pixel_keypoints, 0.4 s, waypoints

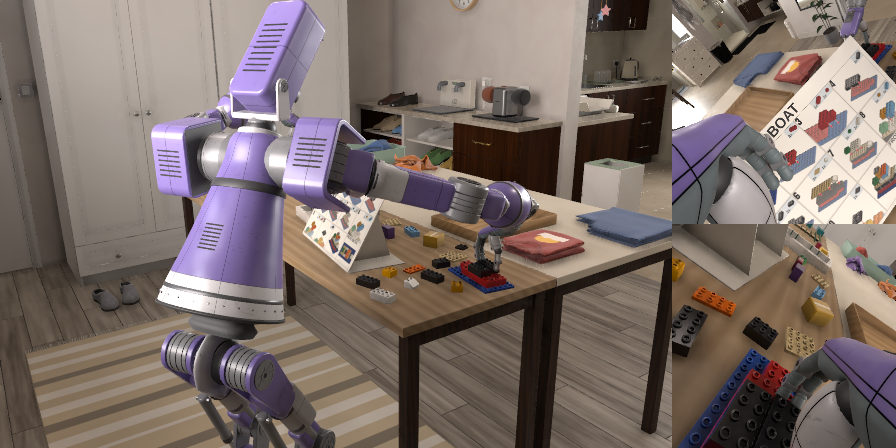R 435 109 1754, 2 95 31, -37 -28 88, 58, tips 15 9 124, 24 82 125, 6 82 125, -10 43 56. L -105 -226 2009, 3 95 30, -100 4 -2, 46, tips 15 -17 124, 23 -78 125, 6 -78 125, -10 -41 66. Base. Camera 1498, -3 -95 -30

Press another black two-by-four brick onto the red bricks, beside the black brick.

R651499505656563505643555498t502527496i499487498m500487497r500500500 L465340500456396500478395500t500500500i500500500r500500500 B500500500
